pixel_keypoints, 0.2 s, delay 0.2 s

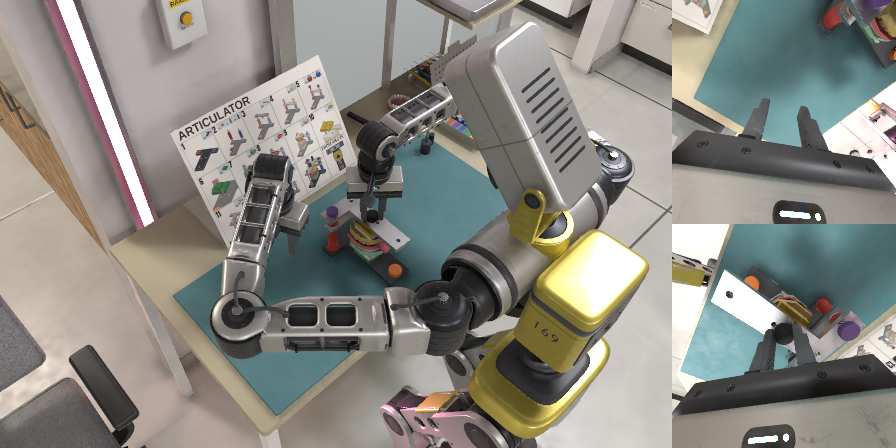R 77 -22 1293, 1 64 77, -100 2 -1, 25. L -111 41 1229, 1 64 77, 94 27 -23, 40. Base. Camera 1138, -1 -64 -77

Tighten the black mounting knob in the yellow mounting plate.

R537424500538487496532479504 L440471500 B500500500
